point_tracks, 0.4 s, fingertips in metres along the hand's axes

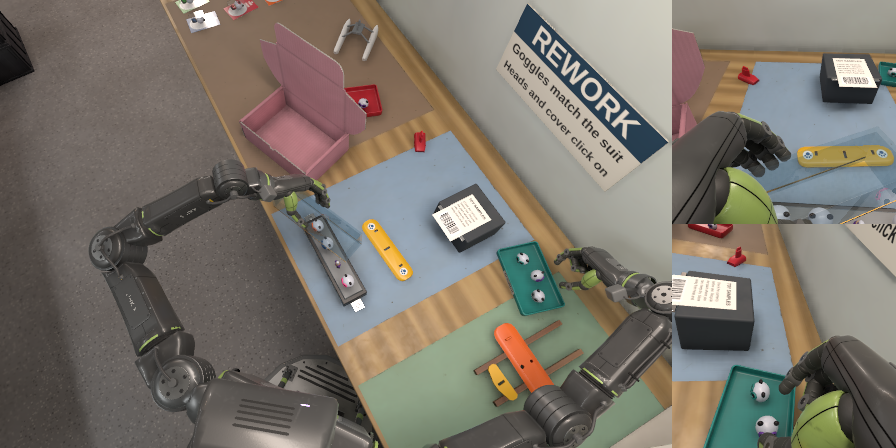R 525 113 935, -36 34 87, -2 -93 36, 24, tips 15 19 125, 15 74 125, 6 43 75, -10 40 67, -22 40 59. L -51 -26 955, 44 68 59, -67 69 -29, 55, tips 15 -11 124, 21 -81 125, 4 -81 125, -13 -80 121, -27 -98 106. Base. Camera 1044, -1 -39 -92
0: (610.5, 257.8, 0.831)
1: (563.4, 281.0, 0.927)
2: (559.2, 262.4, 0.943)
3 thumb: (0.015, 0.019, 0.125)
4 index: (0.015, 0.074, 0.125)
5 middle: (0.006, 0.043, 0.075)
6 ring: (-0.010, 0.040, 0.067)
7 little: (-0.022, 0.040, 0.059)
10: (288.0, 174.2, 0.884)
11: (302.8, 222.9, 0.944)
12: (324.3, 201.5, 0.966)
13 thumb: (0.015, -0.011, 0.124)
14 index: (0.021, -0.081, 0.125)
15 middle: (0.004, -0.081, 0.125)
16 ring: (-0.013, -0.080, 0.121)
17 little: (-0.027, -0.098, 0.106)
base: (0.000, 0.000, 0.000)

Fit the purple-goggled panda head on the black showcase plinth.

0: (608.3, 254.6, 0.835)
1: (561.9, 278.4, 0.931)
2: (557.7, 259.8, 0.948)
3 thumb: (0.015, 0.020, 0.125)
4 index: (0.015, 0.074, 0.126)
5 middle: (0.006, 0.044, 0.075)
10: (287.7, 171.9, 0.890)
11: (304.6, 218.3, 0.952)
12: (321.8, 201.4, 0.969)
13 thumb: (0.017, -0.054, 0.112)
14 index: (0.019, -0.056, 0.120)
15 middle: (0.004, -0.067, 0.122)
16 ring: (-0.012, -0.075, 0.121)
base: (0.001, 0.000, 0.001)
